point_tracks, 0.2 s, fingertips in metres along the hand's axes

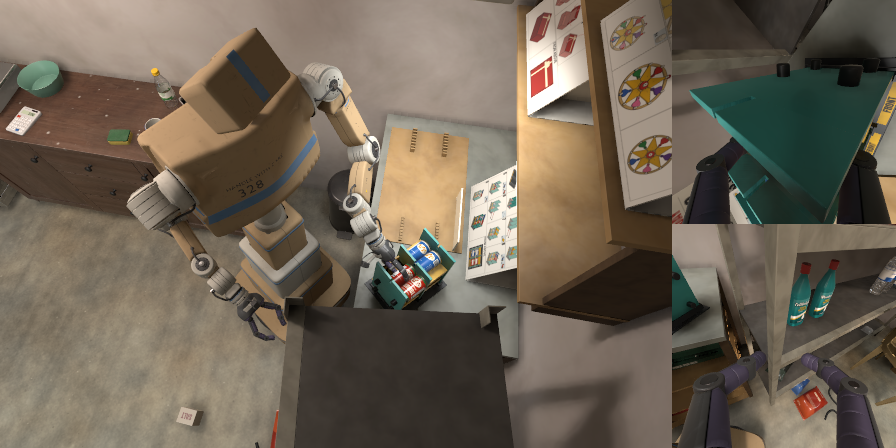R -191 339 1297, 68 69 23, -58 71 -40, 40, tips 0 -29 146, 0 28 147. L 215 169 1351, 55 72 43, -42 -22 88, 45, tips 0 30 146, 0 -32 146. Base. Camera 2306, -1 -44 -90
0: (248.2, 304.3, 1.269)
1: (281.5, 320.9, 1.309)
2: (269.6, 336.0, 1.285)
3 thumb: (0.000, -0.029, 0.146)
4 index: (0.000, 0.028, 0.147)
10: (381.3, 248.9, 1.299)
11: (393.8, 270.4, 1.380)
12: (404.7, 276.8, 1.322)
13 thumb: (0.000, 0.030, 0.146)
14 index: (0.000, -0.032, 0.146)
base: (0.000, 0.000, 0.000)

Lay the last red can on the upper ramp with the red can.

0: (248.3, 304.3, 1.270)
1: (281.6, 320.9, 1.309)
2: (269.7, 336.0, 1.285)
3 thumb: (0.000, -0.028, 0.146)
4 index: (0.000, 0.028, 0.146)
10: (381.3, 248.8, 1.299)
11: (393.4, 270.2, 1.382)
12: (405.0, 277.0, 1.321)
13 thumb: (0.000, 0.033, 0.146)
14 index: (0.000, -0.035, 0.146)
